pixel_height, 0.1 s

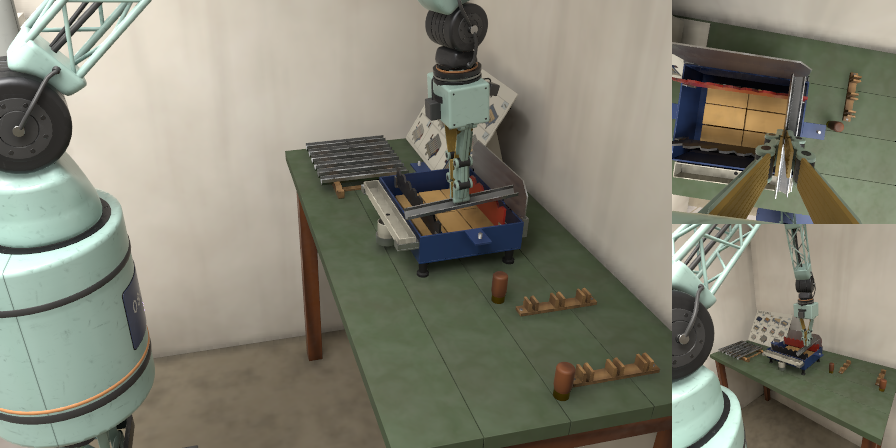R 236 619 1234, 8 100 2, 23 0 -97, 4. Base. Camera 795, -1 49 87, 100 3 0

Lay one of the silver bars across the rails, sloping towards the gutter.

R458191172500500500496 B500500500
